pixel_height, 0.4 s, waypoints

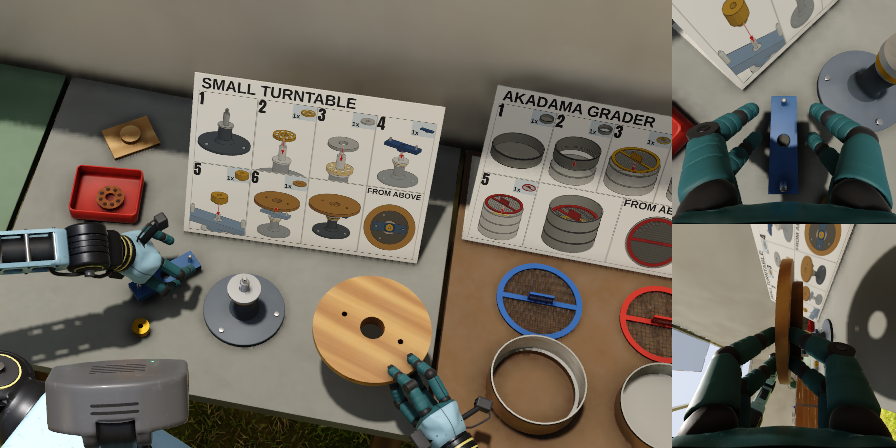R 230 1592 741, -56 -11 82, -6 99 9, 5, tips 19 -11 131, 19 10 130, -19 10 130, -19 -11 131. L -151 1666 963, 52 78 36, 58 0 -82, 52, tips 19 34 131, 19 -34 131, -19 -33 131, -19 34 131. Base. Camera 1717, 7 84 53, 100 -8 0

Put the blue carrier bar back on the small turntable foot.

R402369126501500501495t500531480i499459468m499458465r500546447 L170267031500500500501t500500500i500500500m500500500r500500500 B500500500
